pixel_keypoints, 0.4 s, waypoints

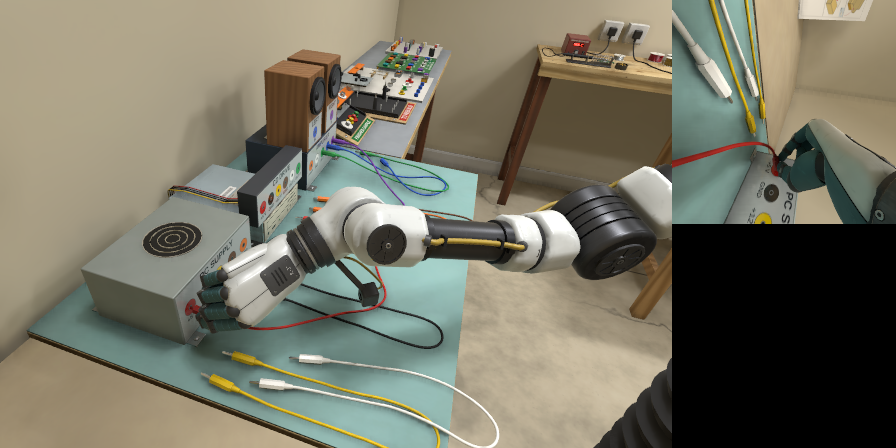R -163 109 525, -83 27 48, -32 48 -82, 0, tips 12 43 121, 16 58 124, 6 44 65, -10 41 58, -22 41 53. Base. Camera 464, 6 -81 -59

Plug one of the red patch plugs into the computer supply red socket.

R444604506377623507369638507t503495503i500501502m500499509r500499508l501498507
